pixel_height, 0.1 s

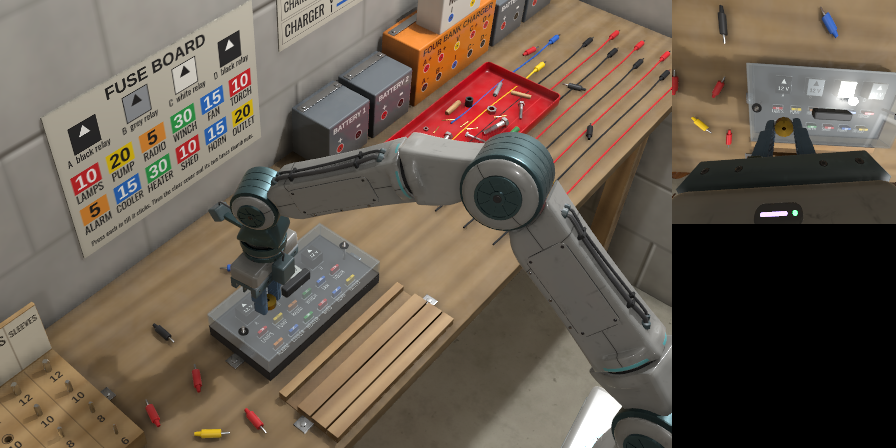R -97 1044 837, 0 100 0, 53 0 84, 25. Base. Camera 1150, 1 72 69, 100 -1 0

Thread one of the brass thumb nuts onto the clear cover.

R246312099500472501475
